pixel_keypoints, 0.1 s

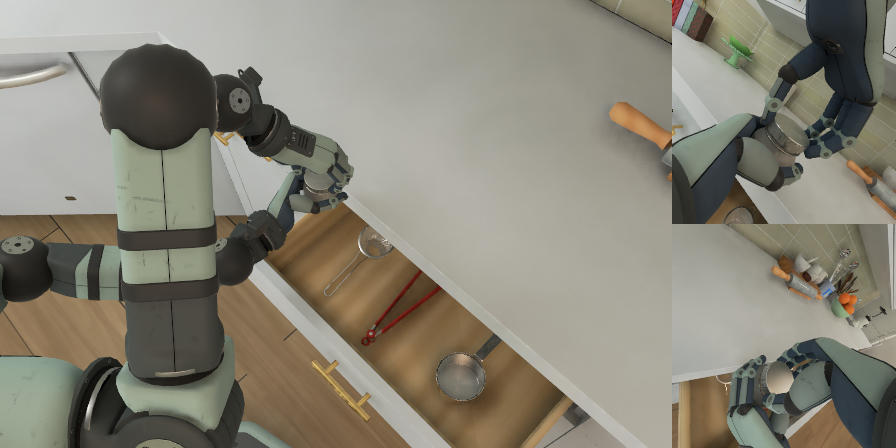R -23 -75 875, 9 42 90, 98 11 -15, 41, tips 9 13 104, 20 65 105, 4 68 105, -11 62 102. L 5 -59 902, 99 -14 4, 14 86 -50, 26, tips 11 -20 102, 18 -61 104, 4 -58 103, -10 -59 102. Camera 1758, -8 -49 -87

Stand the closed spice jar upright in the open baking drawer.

R472360497467425497498431498t508531491i498483497m499485497r501496499 L424455502503451507499425499t505476493i499515497m500504498r500499500
